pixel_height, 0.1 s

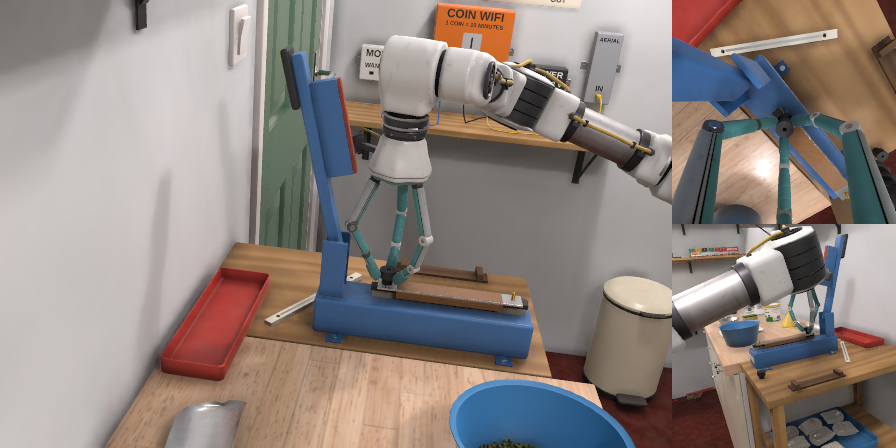R 110 451 911, 0 100 0, 97 0 24, 21, tips 0 -16 199, 15 8 199, -15 9 199. Camera 545, 3 39 92, 100 -8 0

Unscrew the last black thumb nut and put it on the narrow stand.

R387271094500546500502t500498500i501501500m499501500
